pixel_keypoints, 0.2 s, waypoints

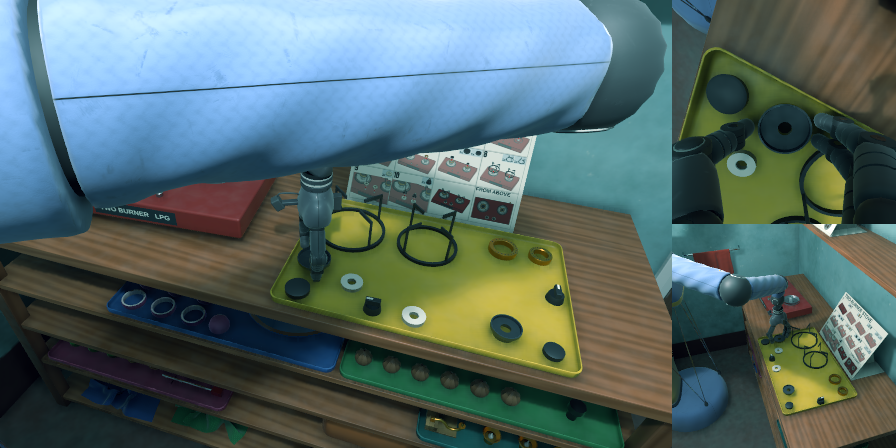R -46 66 959, -5 79 61, -14 -61 78, 77, tips 0 -51 177, 15 49 178, -15 49 178. Base. Camera 677, 5 -79 -61

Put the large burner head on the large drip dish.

R479477500480567504475525496t500505500i500495500m500495500 B500500500
